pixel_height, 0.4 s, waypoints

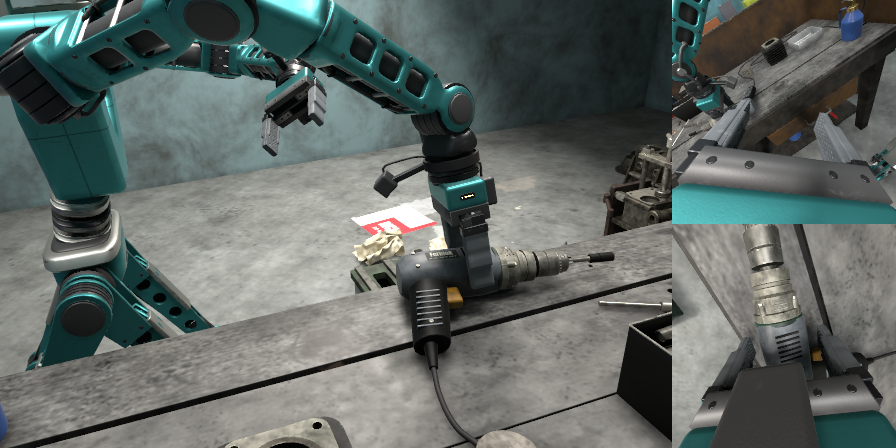R 154 373 643, 17 98 -14, 9 -16 -98, 86. L -86 240 873, 0 35 -94, -83 52 19, 87. Camera 416, -3 43 90, 100 7 0

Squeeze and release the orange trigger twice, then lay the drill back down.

R470273029500500500500 L292130175
